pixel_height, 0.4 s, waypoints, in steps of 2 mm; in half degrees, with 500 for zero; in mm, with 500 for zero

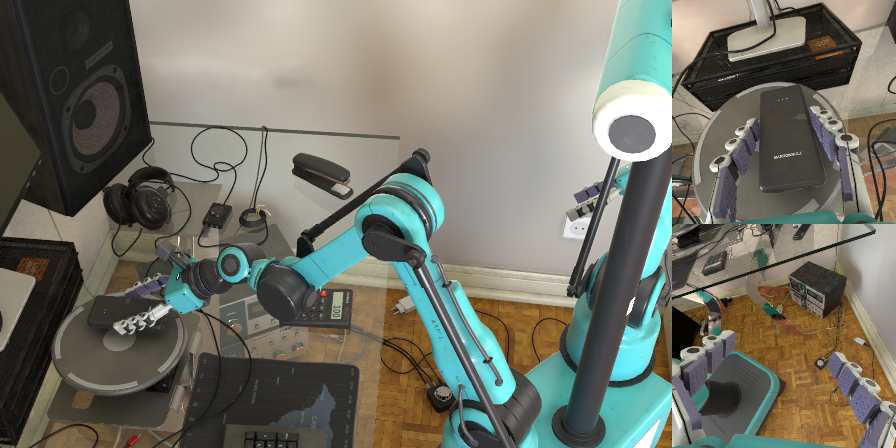R 484 1354 1484, -80 60 4, 34 40 85, 116. L -372 1318 1174, -83 55 9, 10 0 99, 67. Camera 2190, 0 69 73, 100 0 0

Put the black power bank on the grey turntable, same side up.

R571207418500500500500 L130312433500500500490
